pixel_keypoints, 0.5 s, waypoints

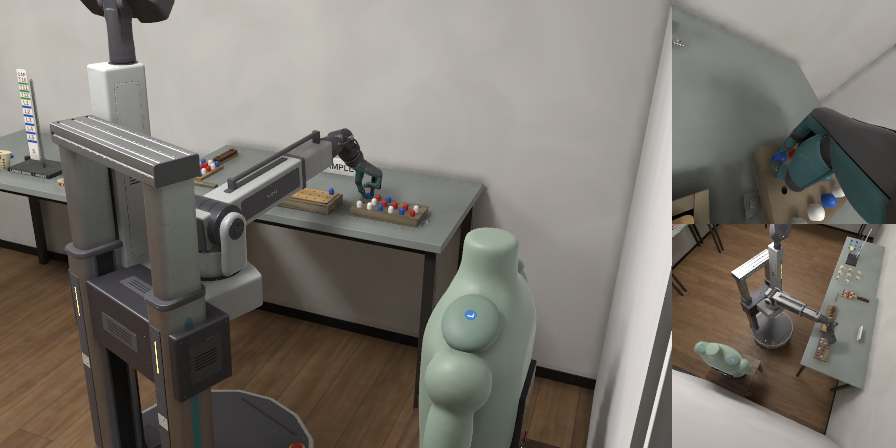R 107 -102 2365, -2 92 40, 92 -14 36, 0, tips 15 36 121, 16 62 122, 7 34 83, -8 31 75, -17 31 66. Base. Camera 1673, 2 -92 -40

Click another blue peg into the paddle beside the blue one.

R524381491518433491526432492t501516494i502483495m500497492r500498493l502499493 B499500500
